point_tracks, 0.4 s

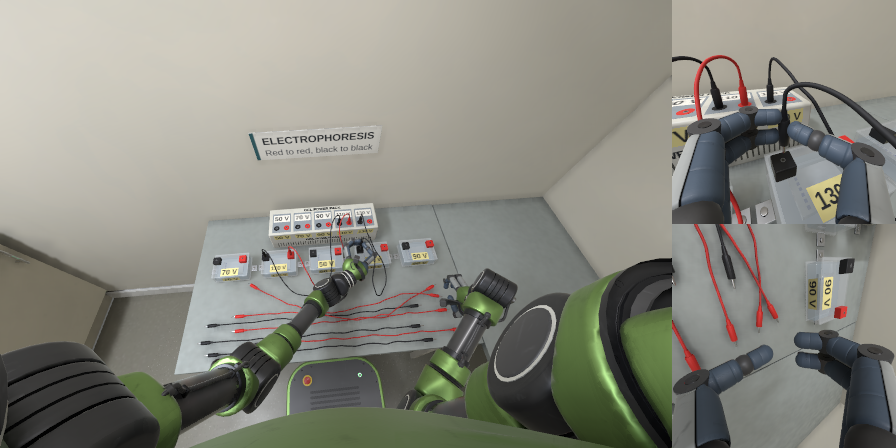R 370 221 828, -6 -2 100, -7 -100 -2, 21, tips 0 -20 129, 12 18 131, -12 18 131. L 96 64 939, 26 -80 54, 96 26 -7, 6, tips 0 12 128, 12 -11 131, -12 -11 131. Base. Camera 1756, 0 -55 -84
0: (468.9, 302.3, 0.708)
1: (447.9, 296.3, 0.828)
2: (447.1, 284.0, 0.827)
3: (0.000, -0.020, 0.129)
4: (0.012, 0.018, 0.131)
5: (-0.012, 0.018, 0.131)
10: (353.7, 269.2, 0.875)
11: (364.1, 241.0, 0.938)
12: (357.4, 239.2, 0.940)
13: (0.000, 0.012, 0.128)
14: (0.012, -0.011, 0.131)
15: (-0.012, -0.011, 0.131)
base: (0.000, 0.000, 0.000)

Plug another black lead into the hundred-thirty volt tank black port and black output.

0: (468.9, 302.3, 0.708)
1: (447.9, 296.2, 0.829)
2: (447.1, 283.9, 0.828)
3: (0.000, -0.019, 0.129)
5: (-0.012, 0.018, 0.130)
10: (353.4, 270.4, 0.880)
11: (362.7, 242.0, 0.944)
12: (357.5, 240.6, 0.945)
13: (0.000, 0.008, 0.125)
14: (0.012, -0.007, 0.129)
15: (-0.012, -0.007, 0.129)
